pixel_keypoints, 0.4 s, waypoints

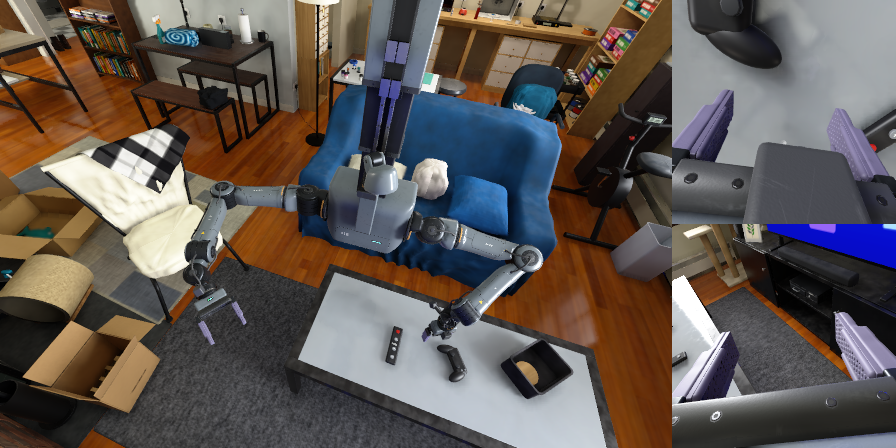R -339 331 899, 57 78 -25, -78 43 -45, 94. L 435 491 1264, -5 68 73, -98 10 -17, 94. Base. Camera 1310, 5 -67 -74

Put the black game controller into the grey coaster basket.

R374608501 L632674469606693463627688474
